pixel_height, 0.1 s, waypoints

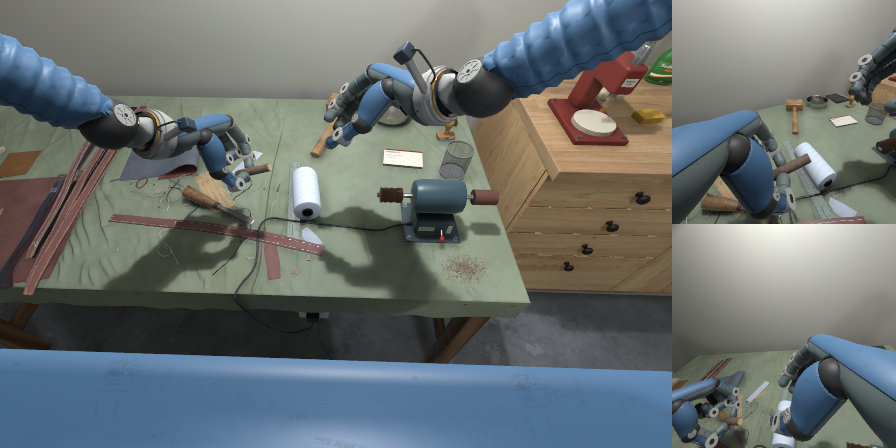R 0 429 592, -71 71 3, 4 0 100, 50, tips 26 37 198, 37 113 200, 7 113 199, -22 114 194. L -210 558 584, 43 90 -3, -6 0 -100, 3, tips 30 -54 175, 33 -93 178, 11 -72 101, -18 -68 90. Camera 740, 0 79 61, 100 0 0

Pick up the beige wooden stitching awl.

R335127311500500500499t500500500i500500500m500501500r500500500 L290162208499497468497t501494498i501507497m500500500r500500500
